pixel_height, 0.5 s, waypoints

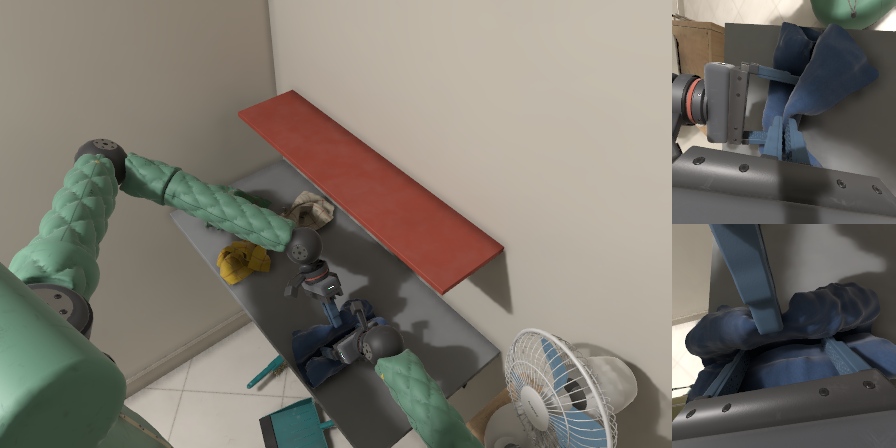R 16 1137 688, -42 74 52, 78 0 62, 99. L -1 1083 707, 35 81 -46, -50 58 64, 7. Base. Camera 1164, 0 72 69, 100 0 0

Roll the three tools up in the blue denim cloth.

R342339030500500500501 L335320081500500500498 B500500500
